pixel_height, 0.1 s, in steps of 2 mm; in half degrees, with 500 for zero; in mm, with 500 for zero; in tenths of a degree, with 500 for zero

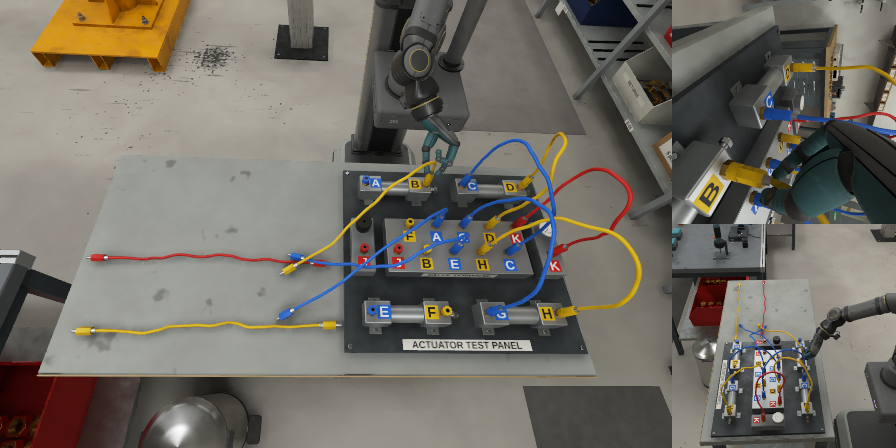R 243 551 411, -16 74 -65, 97 0 -25, 4, tips 13 27 104, 13 50 105, 6 37 59. Base. Camera 1482, 5 89 44, 100 -5 0

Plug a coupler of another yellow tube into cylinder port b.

R432169465500500500511t500494500i500508500m500500501 B500500500
